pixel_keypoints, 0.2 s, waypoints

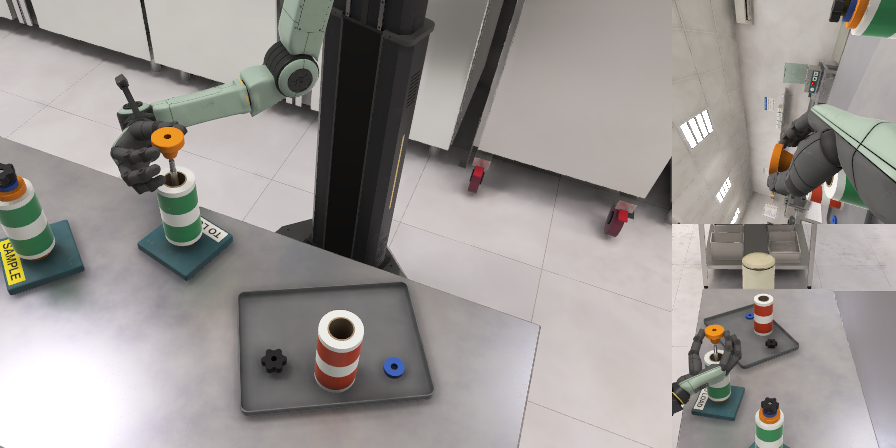R -284 -135 994, 80 0 -60, -44 69 -58, 55, tips 21 26 150, 27 90 151, 6 109 150, -16 110 145. Camera 917, 7 -68 -73

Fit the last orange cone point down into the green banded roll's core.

R291392507342368502321401511t502513498i500489498m500500500r500500500
